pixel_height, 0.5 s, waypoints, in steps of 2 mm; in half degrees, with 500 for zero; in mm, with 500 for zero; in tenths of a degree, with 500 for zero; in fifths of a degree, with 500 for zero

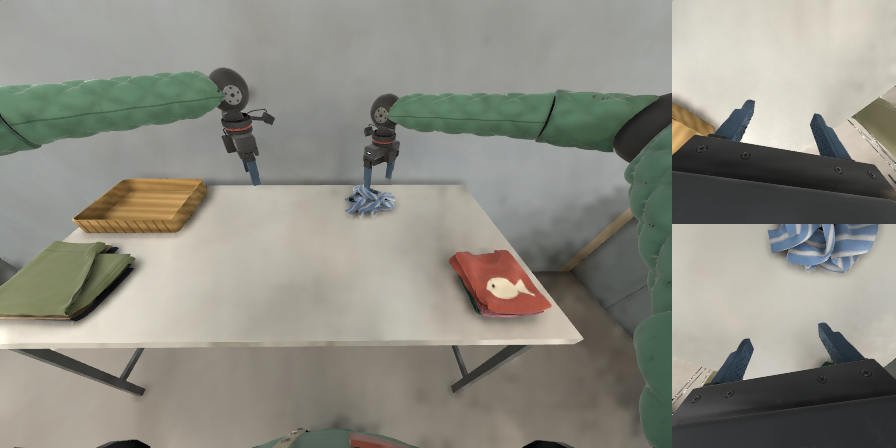R 142 396 651, 1 100 -4, 79 1 62, 91. L -241 329 571, 0 100 0, 50 0 -87, 79. Base. Head 0 42. Camera 1432, 0 68 74, 100 0 0

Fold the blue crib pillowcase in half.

R373179490498546497506 L251173551 B500500500 E500500
